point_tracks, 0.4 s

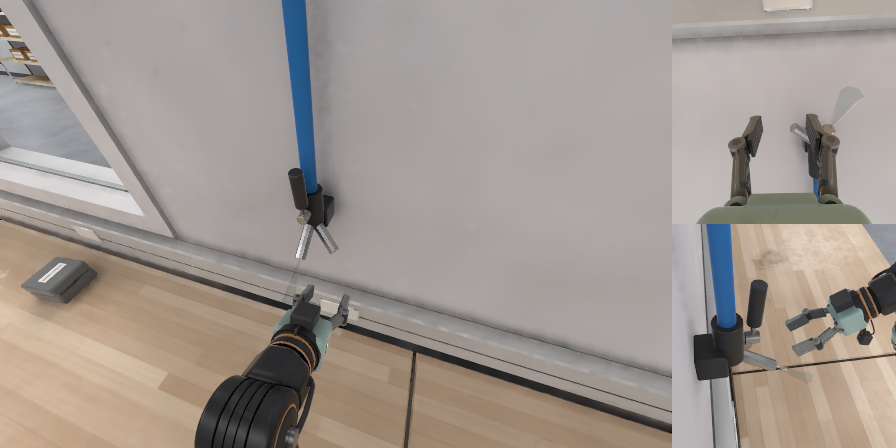R -18 134 458, 27 -24 93, -95 -21 22, 56. Base. Camera 1821, 0 -72 -69
0: (298.3, 342.7, 0.346)
1: (345.5, 303.7, 0.449)
2: (305.7, 291.9, 0.466)
base: (0.000, 0.000, 0.000)

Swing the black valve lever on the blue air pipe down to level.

0: (253.0, 316.1, 0.316)
1: (315.9, 260.6, 0.403)
2: (272.7, 249.7, 0.419)
